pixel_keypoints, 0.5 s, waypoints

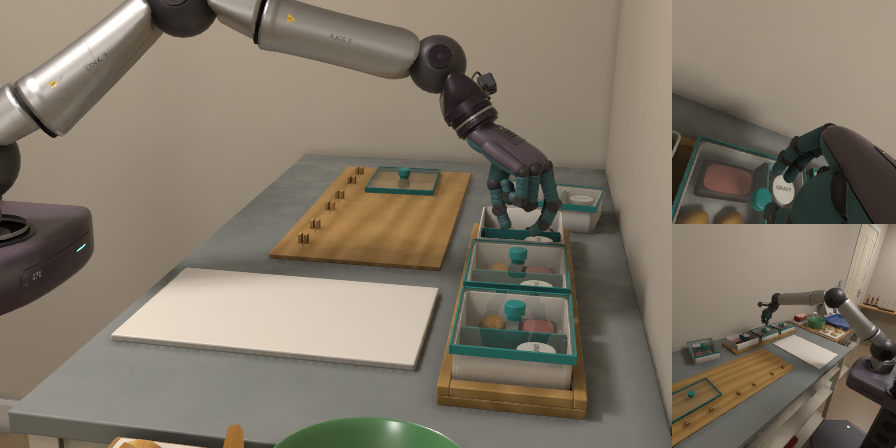R 246 -2 1200, 4 96 27, 85 11 -52, 28, tips 15 25 124, 24 68 126, 7 68 126, -10 39 65, -22 39 59. Base. Camera 1322, 0 -96 -30

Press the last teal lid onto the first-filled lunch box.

R684363498665493499702500497t501500500i500500500m500500500r500501501l501500499 B500531500
